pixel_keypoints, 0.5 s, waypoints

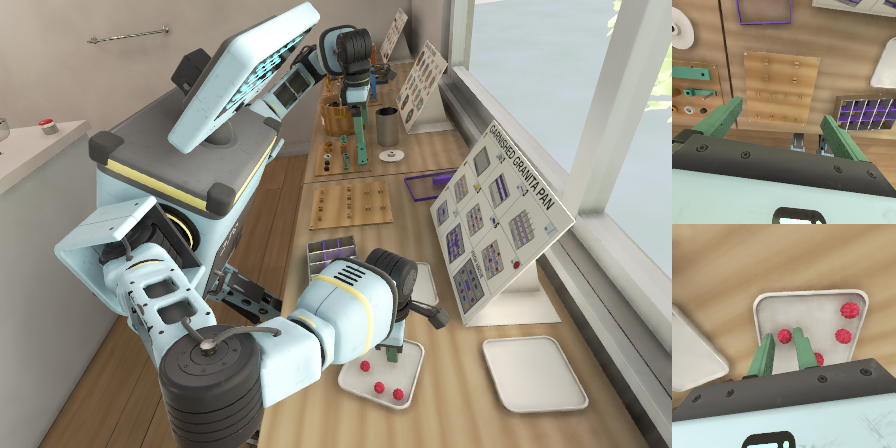R 113 243 709, 13 78 61, -23 62 -75, 27. L 72 -261 990, 14 79 60, -16 62 -77, 110. Base. Camera 659, -13 -79 -60

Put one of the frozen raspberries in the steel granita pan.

R554625499558671495555697503 L521290500 B500500500
